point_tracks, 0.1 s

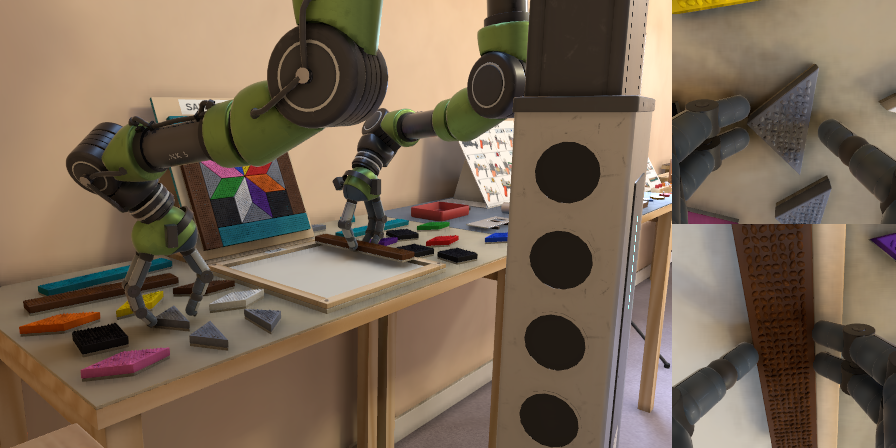R 54 35 1206, 0 98 19, 70 -14 70, 34, tips 0 -25 145, 12 26 147, -12 26 147. L -242 125 844, 1 98 20, 86 -11 50, 44, tips 0 31 145, 12 -30 147, -12 -30 147. Base. Camera 303, 0 -98 -20
0: (361.1, 182.6, 1.183)
1: (351.9, 241.9, 1.187)
2: (369.2, 237.7, 1.225)
3: (0.000, -0.025, 0.145)
4: (0.012, 0.026, 0.147)
5: (-0.012, 0.026, 0.147)
10: (163.6, 228.2, 0.820)
11: (190.9, 304.7, 0.860)
12: (146.8, 312.7, 0.828)
13: (0.000, 0.031, 0.145)
14: (0.012, -0.030, 0.147)
15: (-0.012, -0.030, 0.147)
base: (0.000, 0.000, 0.000)

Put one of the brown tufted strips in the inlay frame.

0: (361.1, 185.5, 1.185)
1: (354.4, 244.1, 1.194)
2: (366.9, 241.0, 1.222)
3: (0.000, -0.016, 0.143)
4: (0.012, 0.017, 0.145)
5: (-0.012, 0.018, 0.145)
10: (163.9, 229.0, 0.820)
11: (191.2, 305.4, 0.860)
12: (146.8, 313.6, 0.827)
13: (0.000, 0.031, 0.146)
14: (0.012, -0.031, 0.147)
15: (-0.012, -0.031, 0.147)
